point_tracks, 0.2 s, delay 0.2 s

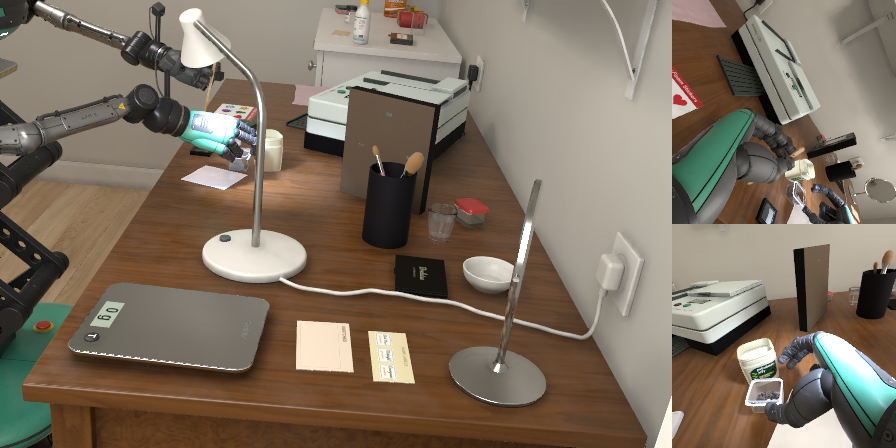R -196 -152 1467, 27 37 89, 95 3 -30, 55, tips 15 12 124, 24 82 126, 6 82 125, -10 40 66, -21 39 60. L -274 -333 1640, 51 42 -75, -81 -7 -59, 0, tips 15 -41 124, 24 -53 125, 7 -53 125, -11 -43 56, -22 -42 51. Base. Camera 529, 9 -91 -41
0: (210.2, 115.7, 1.360)
1: (218.3, 145.8, 1.478)
2: (253.1, 145.7, 1.456)
3: (0.015, 0.012, 0.124)
4: (0.024, 0.082, 0.126)
5: (0.006, 0.082, 0.125)
6: (-0.010, 0.040, 0.066)
7: (-0.021, 0.039, 0.060)
10: (190.8, 58.2, 1.730)
11: (206.4, 71.1, 1.634)
12: (214.7, 72.8, 1.645)
13: (0.015, -0.041, 0.124)
14: (0.024, -0.053, 0.125)
15: (0.007, -0.053, 0.125)
16: (-0.011, -0.043, 0.056)
17: (-0.022, -0.042, 0.051)
base: (0.000, 0.000, 0.000)

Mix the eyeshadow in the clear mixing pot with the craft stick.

0: (210.2, 115.6, 1.360)
1: (218.2, 145.8, 1.478)
2: (253.2, 145.7, 1.456)
4: (0.024, 0.083, 0.126)
7: (-0.021, 0.039, 0.059)
10: (190.9, 58.1, 1.730)
11: (206.5, 71.0, 1.634)
12: (214.7, 72.7, 1.645)
13: (0.016, -0.059, 0.117)
14: (0.022, -0.045, 0.122)
15: (0.006, -0.045, 0.121)
